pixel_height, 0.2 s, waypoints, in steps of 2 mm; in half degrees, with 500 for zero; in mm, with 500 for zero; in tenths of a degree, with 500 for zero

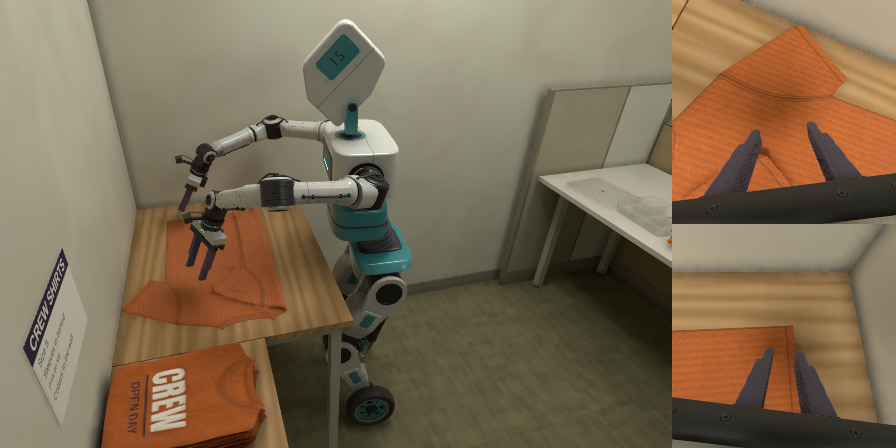R -605 909 1613, -47 88 -4, -9 -1 100, 31. L -435 901 1179, -36 93 -12, -68 -17 71, 66. Base. Camera 1771, 1 52 85, 100 -2 0

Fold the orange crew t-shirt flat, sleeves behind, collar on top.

R181206429500504502500 L187270436492511508497 B500500500
